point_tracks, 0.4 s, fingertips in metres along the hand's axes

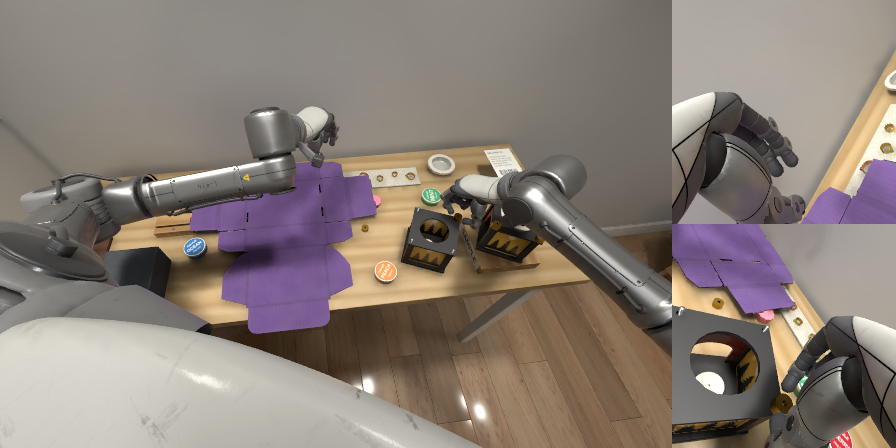R 288 -16 737, 2 56 83, -64 -63 44, 13, tips 16 30 122, 18 70 124, 7 48 74, -11 43 67. L -28 -185 749, 10 28 95, -46 86 -21, 27, tips 15 -29 134, 26 -72 136, 7 -72 135, -11 -44 71. Base. Head 24 56. Camera 1511, 0 -56 -83
0: (474.5, 182.2, 0.638)
1: (462.2, 220.5, 0.730)
2: (451.0, 211.9, 0.745)
3 thumb: (0.016, 0.030, 0.122)
4 index: (0.018, 0.070, 0.124)
5 middle: (0.007, 0.048, 0.074)
6 ring: (-0.011, 0.043, 0.067)
10: (315.0, 115.5, 0.635)
11: (318.6, 154.0, 0.744)
12: (327.7, 138.2, 0.754)
13 thumb: (0.015, -0.029, 0.134)
14 index: (0.026, -0.072, 0.136)
15 middle: (0.007, -0.072, 0.135)
16 ring: (-0.011, -0.044, 0.071)
base: (0.000, 0.000, 0.000)
head: (0.415, 0.977)

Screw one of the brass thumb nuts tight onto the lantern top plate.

0: (475.5, 180.7, 0.636)
1: (463.7, 215.1, 0.735)
2: (449.7, 214.4, 0.736)
3 thumb: (0.016, 0.030, 0.123)
5 middle: (0.007, 0.048, 0.080)
6 ring: (-0.011, 0.043, 0.070)
10: (314.9, 115.5, 0.635)
11: (318.5, 154.1, 0.744)
12: (327.7, 138.1, 0.754)
14 index: (0.026, -0.072, 0.135)
15 middle: (0.007, -0.071, 0.135)
head: (0.413, 0.977)
